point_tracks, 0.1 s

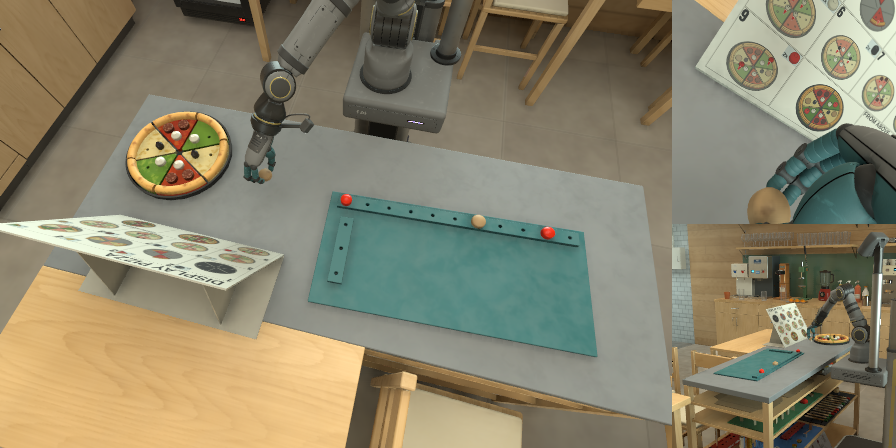R -167 -117 817, 1 42 91, -62 71 -32, 24, tips 12 19 104, 18 55 105, 4 56 105. Base. Camera 763, -1 -42 -91
0: (251.8, 140.6, 0.708)
1: (270.0, 166.8, 0.824)
2: (257.2, 179.3, 0.810)
3: (0.012, 0.019, 0.104)
4: (0.018, 0.055, 0.105)
5: (0.004, 0.056, 0.105)
base: (0.000, 0.000, 0.000)

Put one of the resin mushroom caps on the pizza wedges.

0: (223.8, 126.8, 0.724)
1: (243.2, 156.4, 0.837)
2: (234.9, 164.5, 0.828)
3: (0.014, 0.031, 0.101)
4: (0.018, 0.046, 0.103)
5: (0.004, 0.053, 0.104)
